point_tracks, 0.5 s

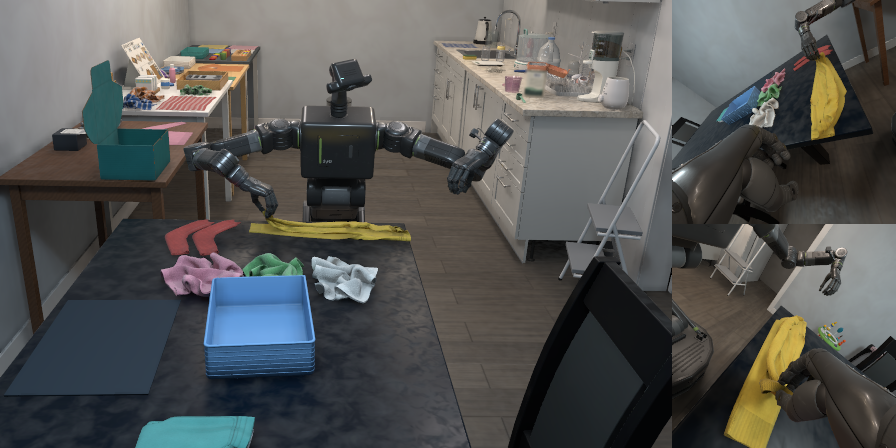R -238 -39 2262, 13 92 37, 99 -12 -4, 0, tips 16 46 122, 21 60 126, 4 58 125, -13 54 122, -27 55 110. L 405 -115 2194, -14 94 33, 88 -4 47, 32, tips 15 -24 124, 21 -70 125, 4 -72 125, -12 -72 121, -28 -74 109. Base. Camera 1632, 2 -93 -37
0: (258.7, 178.2, 2.217)
1: (261.8, 212.0, 2.263)
2: (267.6, 211.3, 2.262)
3: (0.016, 0.046, 0.122)
4: (0.021, 0.060, 0.126)
5: (0.004, 0.058, 0.125)
6: (-0.013, 0.054, 0.122)
7: (-0.027, 0.055, 0.110)
10: (465.4, 152.5, 2.155)
11: (464.5, 187.8, 2.206)
12: (451.8, 188.0, 2.182)
13: (0.015, -0.024, 0.124)
14: (0.021, -0.070, 0.125)
15: (0.004, -0.072, 0.125)
16: (-0.012, -0.072, 0.121)
17: (-0.028, -0.074, 0.109)
base: (0.000, 0.000, 0.000)

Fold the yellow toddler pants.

0: (261.2, 190.3, 2.236)
1: (258.9, 223.5, 2.281)
2: (264.9, 223.6, 2.281)
3: (0.017, 0.054, 0.119)
4: (0.020, 0.049, 0.123)
5: (0.004, 0.054, 0.124)
6: (-0.013, 0.055, 0.122)
7: (-0.027, 0.056, 0.110)
10: (454.7, 157.5, 2.158)
11: (454.1, 192.1, 2.211)
12: (444.4, 193.3, 2.189)
13: (0.016, -0.033, 0.122)
14: (0.021, -0.064, 0.124)
15: (0.004, -0.069, 0.124)
16: (-0.012, -0.070, 0.121)
17: (-0.027, -0.072, 0.109)
